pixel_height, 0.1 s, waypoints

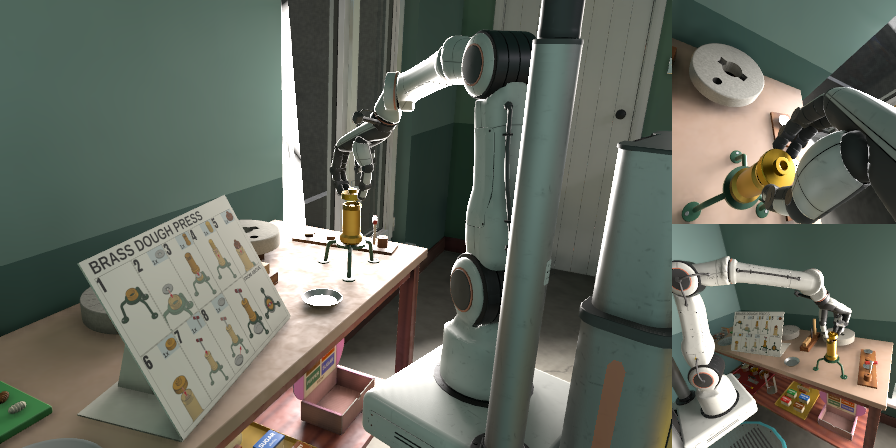R 50 332 1355, 0 100 0, -61 0 79, 48, tips 21 32 176, 34 101 178, 9 101 178, -14 61 79, -31 59 72. Base. Camera 548, 1 30 95, 100 -2 0

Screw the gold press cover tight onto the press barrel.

R352189217499501500486t503522495i499489498m500489497r500500500l501500500 B500500500
